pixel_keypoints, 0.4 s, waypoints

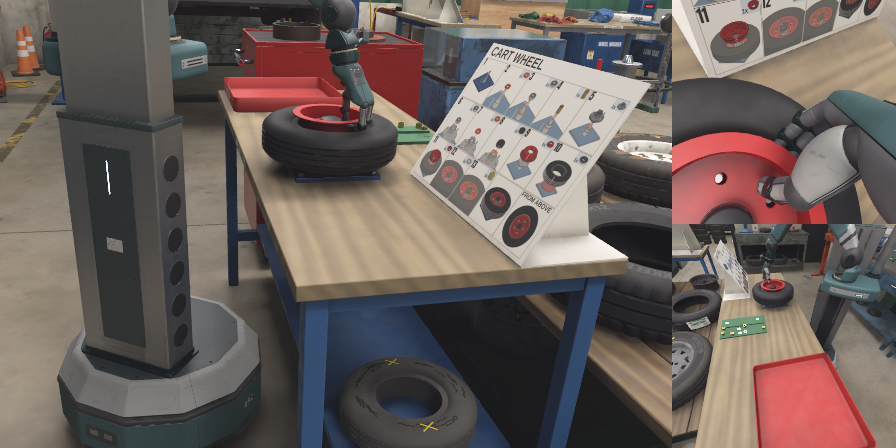R 34 -227 1407, -22 66 72, 54 69 -47, 20, tips 16 26 124, 23 66 125, 6 56 120. Base. Camera 1261, 5 -92 -39

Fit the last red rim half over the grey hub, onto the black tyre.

R531263489509317493524342487t500500500i501503501m499537507 B500500499
